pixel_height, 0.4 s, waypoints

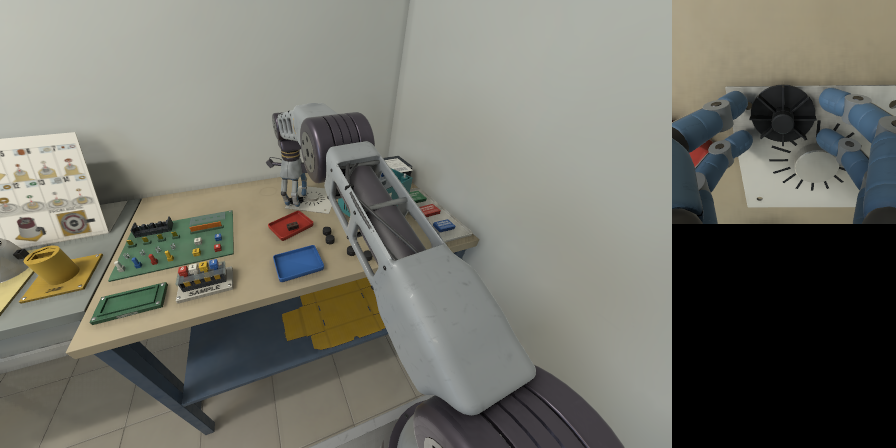R -146 481 755, 0 100 -1, 20 1 98, 55, tips 18 -35 146, 18 35 147, -18 36 147, -18 -36 147. Base. Head -19 39. Camera 502, 0 63 78, 100 0 0

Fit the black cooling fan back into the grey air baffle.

R295197017500500500497t500501501i500499500m500499500r500501500
